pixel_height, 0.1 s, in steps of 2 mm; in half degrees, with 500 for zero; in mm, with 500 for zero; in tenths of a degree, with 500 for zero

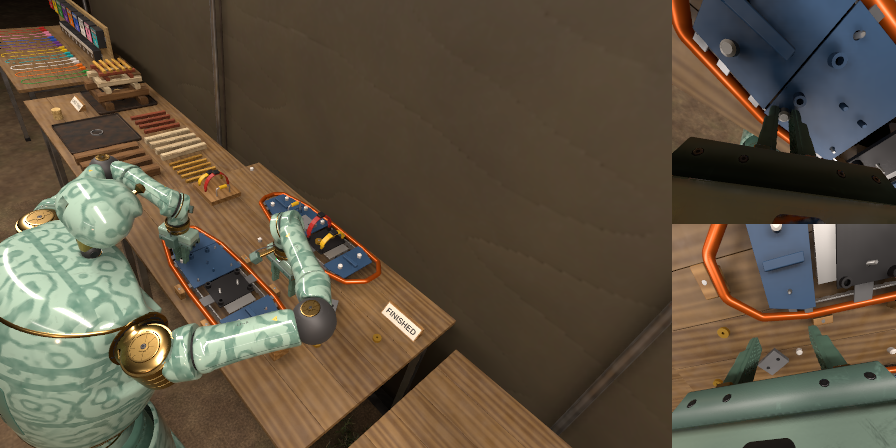R -38 878 806, 0 100 0, -67 0 74, 64. L -366 958 953, -1 100 1, 93 1 -36, 15. Base. Camera 1829, 8 62 78, 99 -12 0

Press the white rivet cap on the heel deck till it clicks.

R283283475 L181257435500500500485 B500500500
